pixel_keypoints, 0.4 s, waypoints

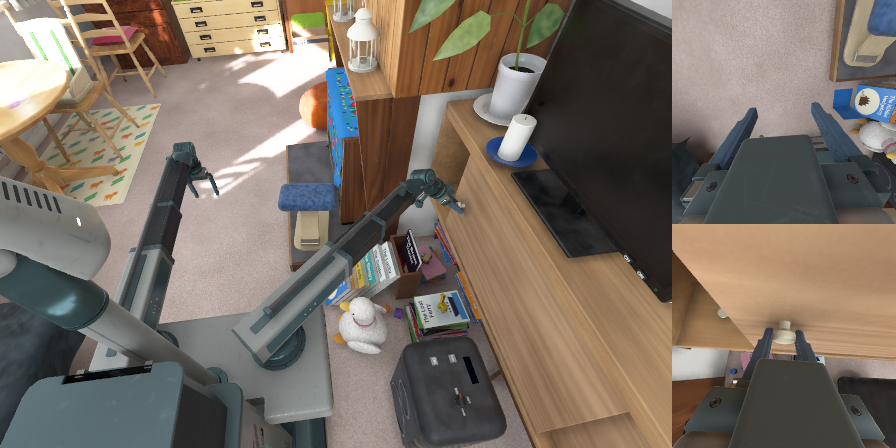R 467 -65 1194, 73 37 57, 11 77 -63, 32. L -576 -134 1398, 4 63 78, 99 -12 4, 80. Camera 1110, -4 -63 -78

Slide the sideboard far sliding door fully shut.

R591411585605429572607434590 L361424500
